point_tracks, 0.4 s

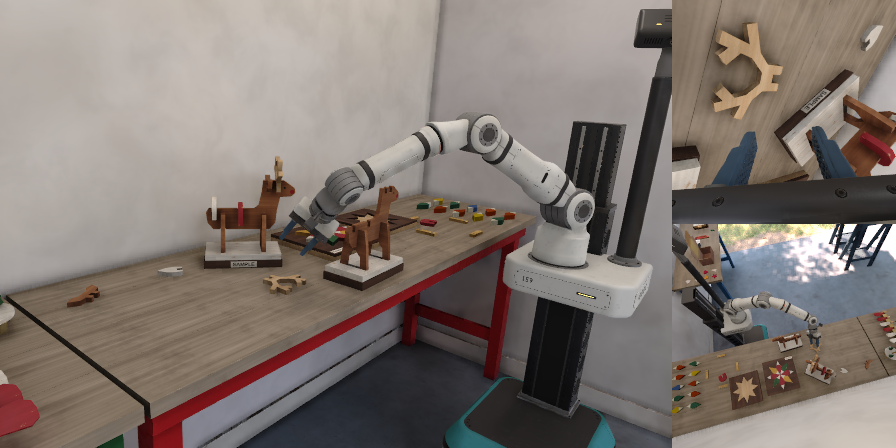R -106 47 1275, -56 60 58, -78 -62 -11, 55. Base. Camera 490, 5 -96 -26
0: (318.9, 212.9, 1.206)
1: (305.0, 250.7, 1.279)
2: (281.8, 232.6, 1.271)
base: (0.000, 0.000, 0.000)

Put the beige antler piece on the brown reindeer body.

0: (314.8, 218.8, 1.208)
1: (300.4, 252.6, 1.290)
2: (275.5, 239.6, 1.262)
